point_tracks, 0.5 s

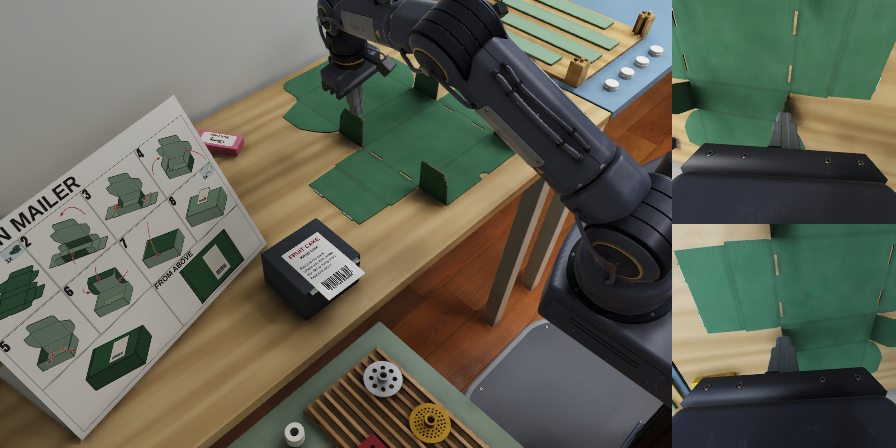R 240 -346 1253, -10 73 67, -73 40 -55, 0. L 40 -228 1159, 12 57 81, -72 61 -32, 0. Base. Camera 808, 0 -67 -74
0: (461.9, 4.6, 1.173)
1: (450.7, 58.8, 1.259)
2: (444.9, 61.2, 1.248)
10: (349.0, 58.0, 1.062)
11: (351.6, 109.8, 1.156)
12: (358.9, 104.2, 1.162)
base: (0.000, 0.000, 0.000)

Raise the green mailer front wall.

0: (504.7, 25.5, 1.106)
1: (492.7, 79.7, 1.197)
2: (486.6, 83.1, 1.187)
10: (372.0, 60.3, 1.042)
11: (368.3, 115.7, 1.130)
12: (375.7, 110.7, 1.139)
